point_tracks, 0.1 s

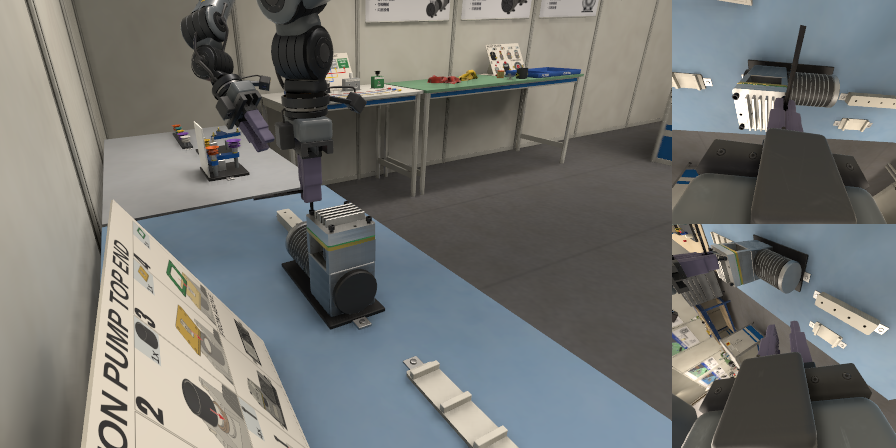R -152 -173 888, 55 82 -14, -50 46 73, 20. L -40 -50 680, 3 91 42, -35 -38 86, 4. Base. Camera 434, -3 -91 -42
0: (232.7, 95.7, 0.905)
1: (266.1, 134.5, 0.874)
2: (258.9, 146.0, 0.903)
10: (305.6, 115.8, 0.630)
11: (307.8, 189.3, 0.690)
12: (312.3, 194.2, 0.669)
base: (0.000, 0.000, 0.000)

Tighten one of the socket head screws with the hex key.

0: (232.7, 95.6, 0.905)
1: (266.1, 134.5, 0.873)
2: (258.8, 145.9, 0.902)
10: (305.7, 119.2, 0.632)
11: (308.6, 192.6, 0.691)
12: (311.8, 196.7, 0.673)
